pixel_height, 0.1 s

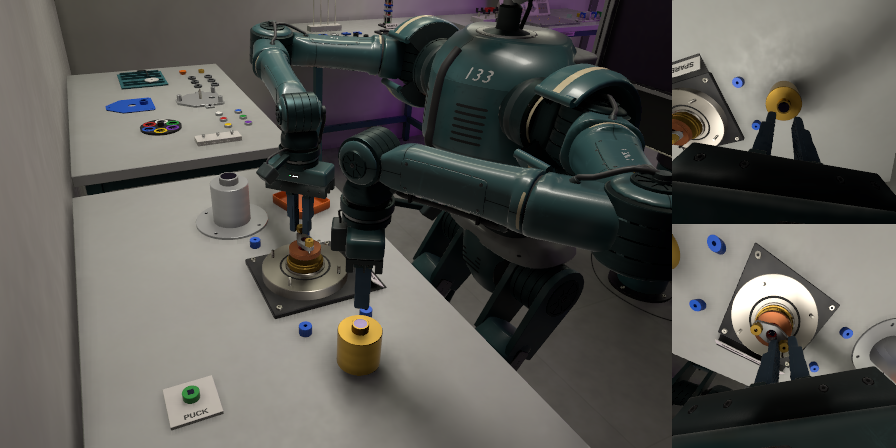R -52 488 817, 0 100 -1, -94 1 35, 13. L 48 464 592, 0 100 0, -7 0 -100, 23. Base. Camera 593, 1 51 86, 100 -2 0

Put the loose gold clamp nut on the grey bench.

R300222108500500500487 L361292129
